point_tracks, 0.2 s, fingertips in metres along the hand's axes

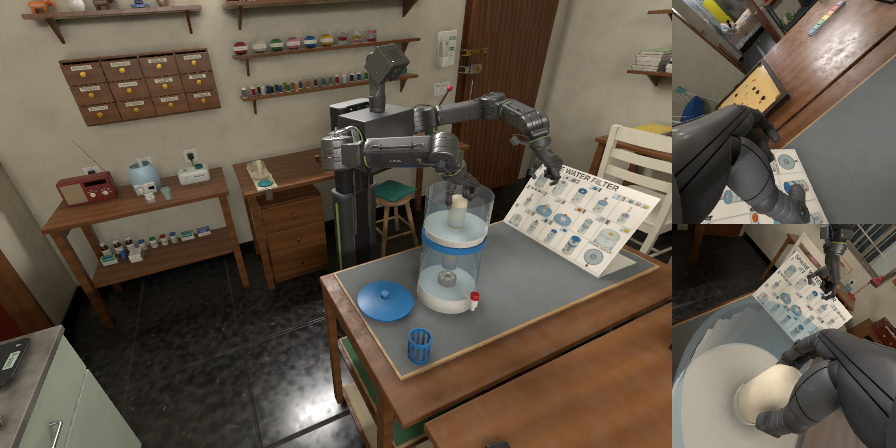R 347 -60 949, 5 86 51, 86 -30 41, 47, tips 13 5 104, 20 65 105, 6 66 105, -8 34 55, -17 33 50. L 695 -140 1125, 6 86 51, -38 -45 80, 34, tips 13 -7 93, 13 -71 93, 5 -37 62, -8 -34 56, -18 -33 50. Base. Camera 1570, -7 -85 -52
0: (463.2, 161.8, 0.887)
1: (448.6, 205.2, 0.935)
2: (465.5, 198.7, 0.962)
3 thumb: (0.013, 0.005, 0.104)
4 index: (0.020, 0.065, 0.105)
5 middle: (0.006, 0.066, 0.105)
6 ring: (-0.008, 0.034, 0.055)
7 little: (-0.017, 0.033, 0.050)
10: (551.0, 146.7, 1.063)
11: (534.4, 178.6, 1.146)
12: (548.6, 184.3, 1.103)
13 thumb: (0.013, -0.007, 0.093)
14 index: (0.013, -0.071, 0.093)
15 middle: (0.005, -0.037, 0.062)
16 ring: (-0.008, -0.034, 0.056)
17 little: (-0.018, -0.033, 0.050)
base: (0.000, 0.000, 0.000)

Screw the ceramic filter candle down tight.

0: (463.0, 163.0, 0.887)
1: (447.4, 205.3, 0.941)
2: (467.2, 200.7, 0.956)
3 thumb: (0.013, 0.007, 0.104)
4 index: (0.020, 0.064, 0.105)
5 middle: (0.006, 0.065, 0.105)
10: (550.9, 146.7, 1.063)
11: (534.3, 178.6, 1.146)
12: (548.6, 184.3, 1.102)
14 index: (0.013, -0.072, 0.093)
16 ring: (-0.008, -0.034, 0.055)
17 little: (-0.018, -0.032, 0.050)
base: (0.000, 0.000, -0.001)
